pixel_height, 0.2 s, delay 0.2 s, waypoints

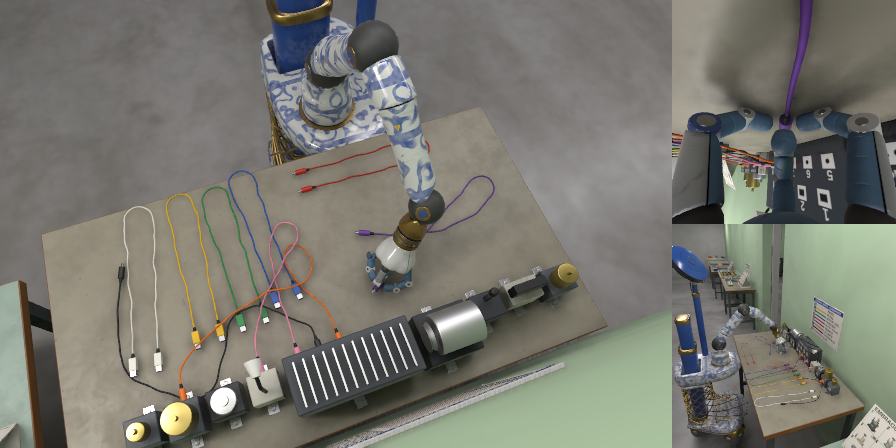R 121 1079 308, -34 83 -44, 43 -28 -86, 28, tips 0 -22 132, 19 12 132, 18 -10 95. Base. Camera 1086, 2 92 40, 100 -2 0

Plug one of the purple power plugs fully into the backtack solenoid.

R376286006500500500473t500515507i490493503m500500500 B499501500
